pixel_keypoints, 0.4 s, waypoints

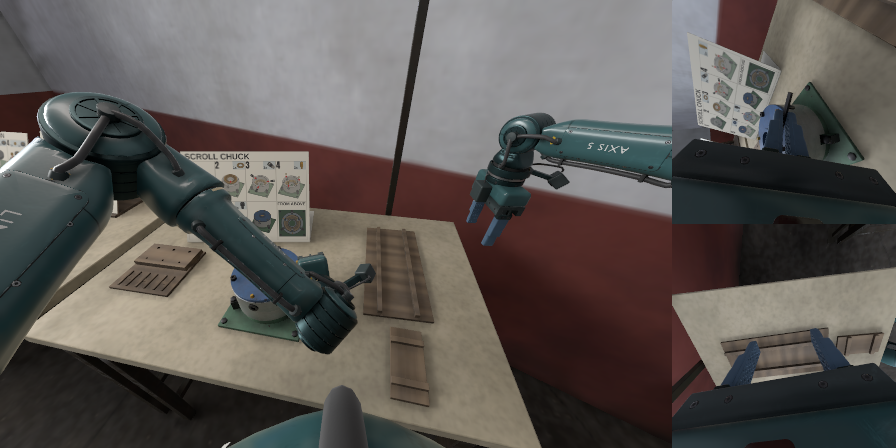R 329 10 518, 0 80 60, -6 60 -80, 71. L -53 103 488, -20 -7 98, 15 98 11, 5. Base. Camera 522, 0 -80 -60

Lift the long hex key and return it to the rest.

R665434499634488500652525500 L471611472474582482473570484 B500500500
